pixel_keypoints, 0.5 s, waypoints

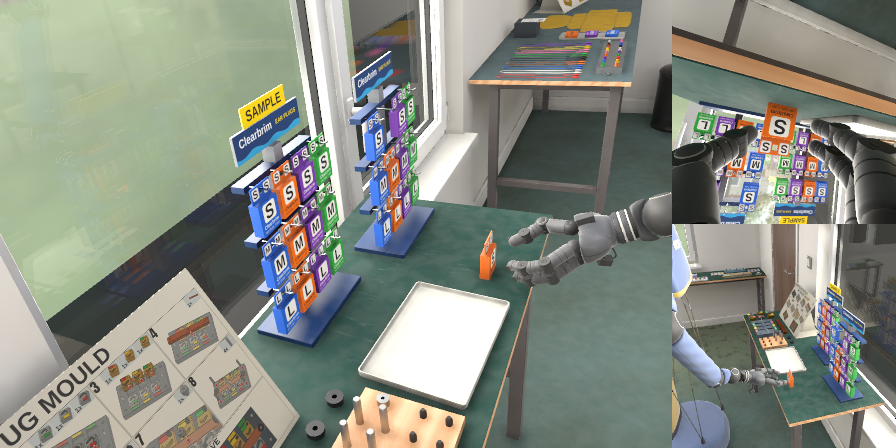R 368 62 1075, -83 30 47, -21 62 -76, 68, tips 0 -46 176, 15 44 178, -15 44 178. Base. Camera 692, -13 -86 -50

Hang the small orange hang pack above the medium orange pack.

R740557504681539513672577511t500500500i500500500m500500500
